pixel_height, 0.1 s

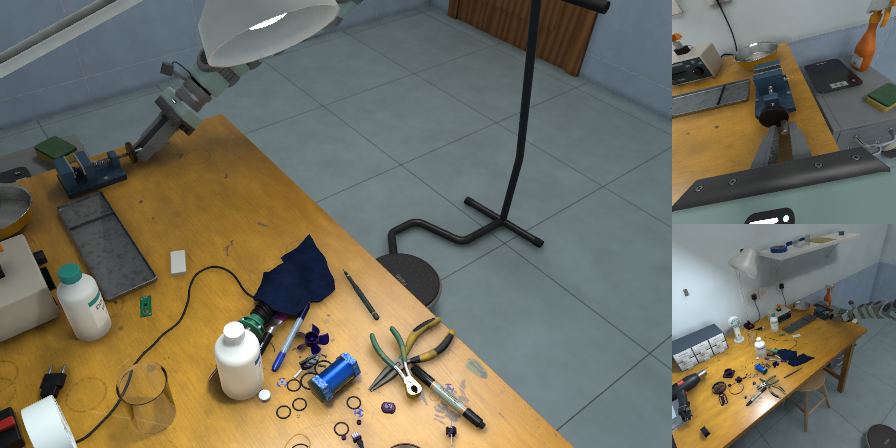R -415 729 1037, -68 58 -46, -57 -2 82, 20. Base. Camera 749, 1 67 74, 100 -1 0

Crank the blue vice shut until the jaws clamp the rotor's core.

R140148026498500499500 B500500500
